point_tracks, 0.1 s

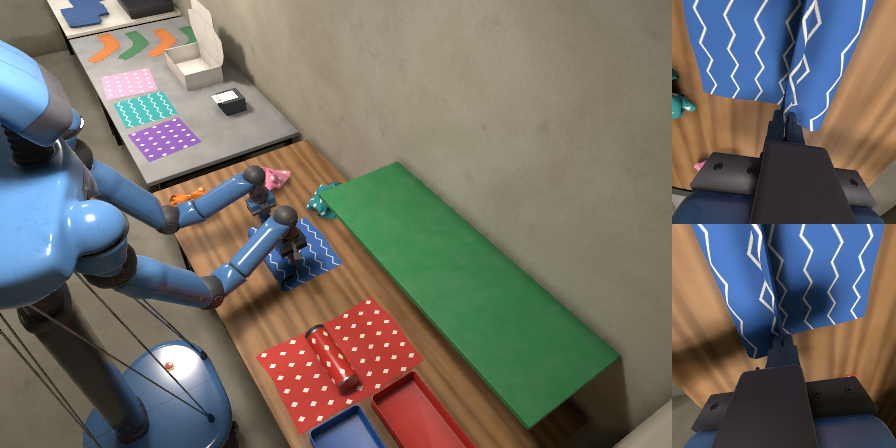R -143 127 1621, 6 66 75, 85 -42 31, 2. L -261 -11 1752, 6 67 74, -85 42 -31, 7. Base. Camera 1348, 2 -70 -72
0: (288.9, 237.7, 1.530)
1: (290.5, 261.4, 1.617)
2: (296.2, 258.4, 1.624)
10: (258.9, 197.2, 1.662)
11: (261.4, 221.6, 1.747)
12: (268.0, 218.5, 1.756)
base: (0.000, 0.000, 0.000)

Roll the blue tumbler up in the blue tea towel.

0: (288.7, 238.0, 1.530)
1: (290.3, 261.8, 1.617)
2: (296.2, 258.8, 1.624)
10: (258.6, 197.3, 1.662)
11: (261.3, 221.5, 1.748)
12: (267.5, 218.6, 1.756)
